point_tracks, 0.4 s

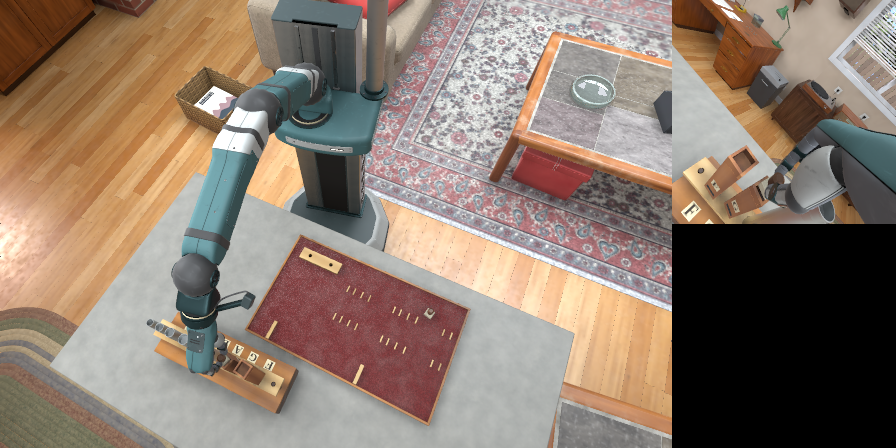R -241 279 843, 10 43 90, -28 88 -39, 4, tips 15 33 125, 16 59 125, 6 44 66. Base. Camera 1154, -5 -45 -89
0: (195.7, 348.6, 0.735)
1: (221.3, 351.4, 0.847)
2: (216.8, 362.9, 0.838)
3: (0.015, 0.033, 0.125)
4: (0.016, 0.059, 0.125)
5: (0.006, 0.044, 0.066)
base: (0.000, 0.000, 0.000)

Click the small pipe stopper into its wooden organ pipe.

0: (195.6, 349.0, 0.739)
1: (221.4, 353.0, 0.851)
2: (217.5, 362.6, 0.843)
3: (0.016, 0.039, 0.123)
4: (0.017, 0.053, 0.124)
5: (0.006, 0.044, 0.065)
